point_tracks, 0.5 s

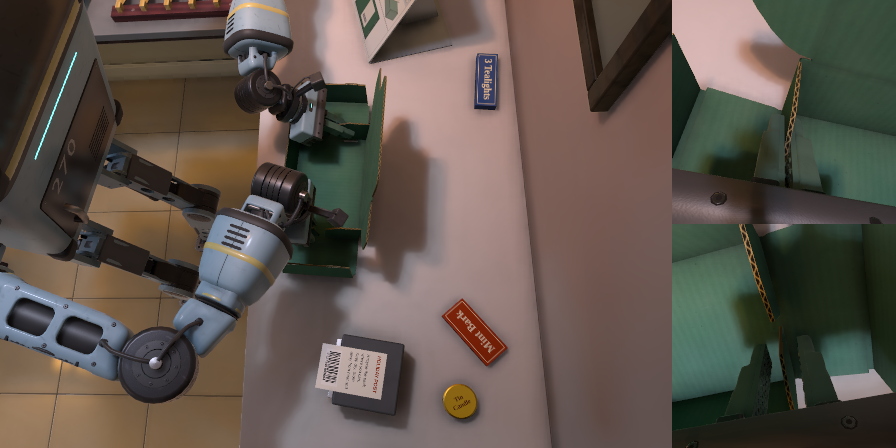R -51 11 1005, 17 32 93, -10 95 -31, 24. L 24 -193 1073, 81 25 54, -9 95 -30, 2. Base. Camera 1005, -9 -30 -95
0: (293.1, 207.1, 0.893)
1: (309.8, 218.0, 1.012)
2: (307.2, 239.5, 0.999)
10: (297.4, 108.3, 1.008)
11: (346.1, 134.4, 1.070)
12: (347.0, 124.7, 1.076)
base: (0.000, 0.000, 0.000)

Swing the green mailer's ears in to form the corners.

0: (293.6, 207.0, 0.894)
1: (309.9, 221.1, 1.010)
2: (308.1, 236.2, 1.001)
10: (298.0, 109.7, 1.016)
11: (346.3, 135.5, 1.077)
12: (347.2, 125.6, 1.084)
